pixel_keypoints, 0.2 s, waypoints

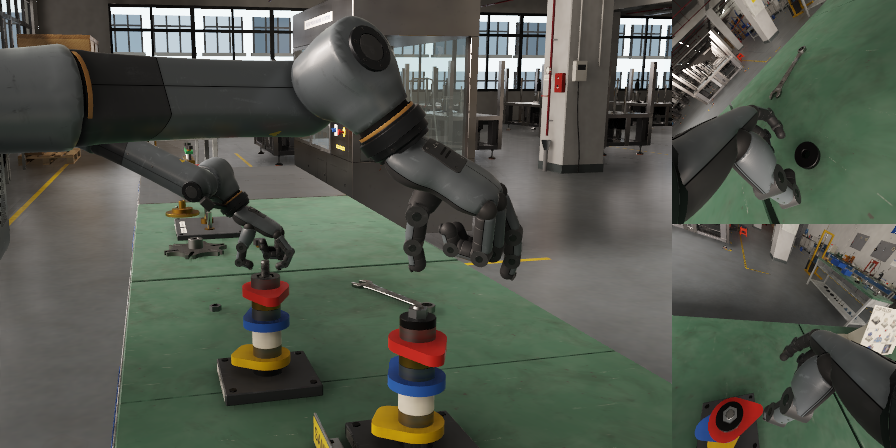R 123 39 699, 6 90 44, 93 11 -35, 48, tips 17 2 123, 27 90 125, 6 43 75, -13 40 67. L -148 94 1502, 2 98 19, -100 1 4, 30, tips 17 -15 108, 27 -78 109, 6 -44 75, -13 -40 67. Base. Camera 415, 0 -98 -20

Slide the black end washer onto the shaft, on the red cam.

R627386500593553499657565501t500500500i501500500m500500500r500500500 L425493493416577493437576493t500500500i500500500m500500499r500500499 B500500500
